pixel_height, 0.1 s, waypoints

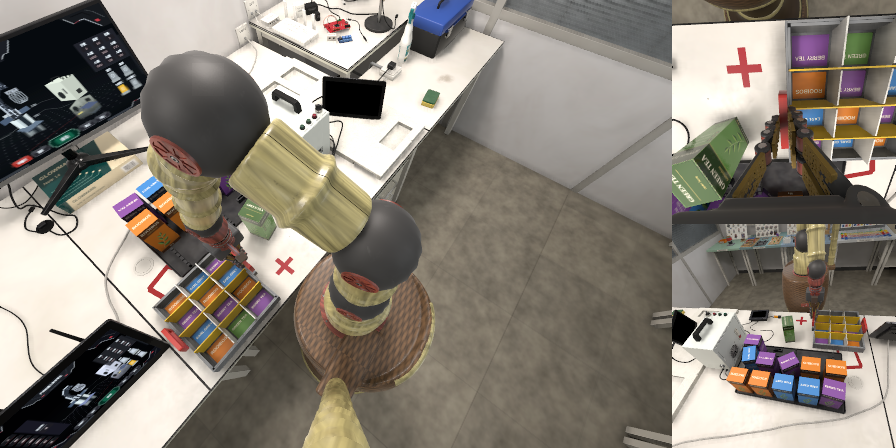R -304 825 289, -1 100 1, -61 0 -79, 11. Base. Camera 955, 0 89 45, 100 0 0

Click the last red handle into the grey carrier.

R240258126500500500489 B500499500
